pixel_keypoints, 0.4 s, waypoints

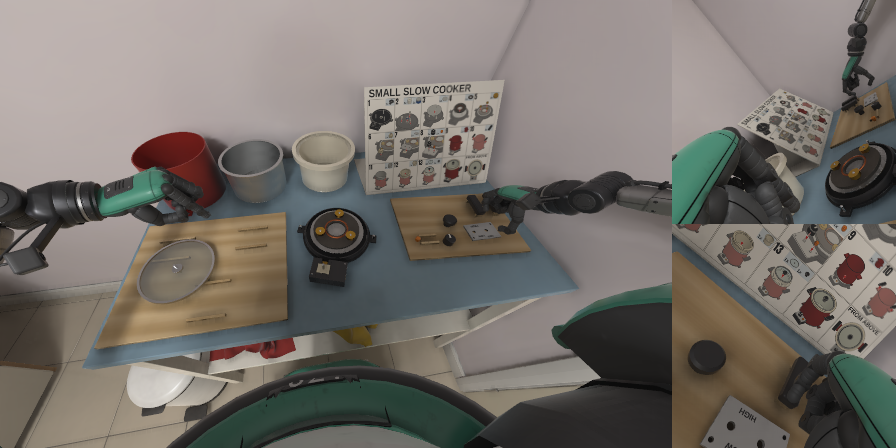R 414 -12 594, -1 62 78, -15 -78 61, 35, tips 15 13 112, 15 81 114, 6 44 74, -10 40 66, -22 39 60. L -254 -21 427, 49 30 82, -73 65 20, 0, tips 21 -44 80, 18 -48 124, 6 -43 74, -10 -40 66, -22 -39 60. Base. Head -9 48. Camera 514, 1 -62 -79

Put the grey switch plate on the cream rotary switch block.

R672461555651520545639493550t500500498i500501498m499500500r500500501l500500501 L288441501t500500500i500500500m501500500r500500500l500500500 B500500500
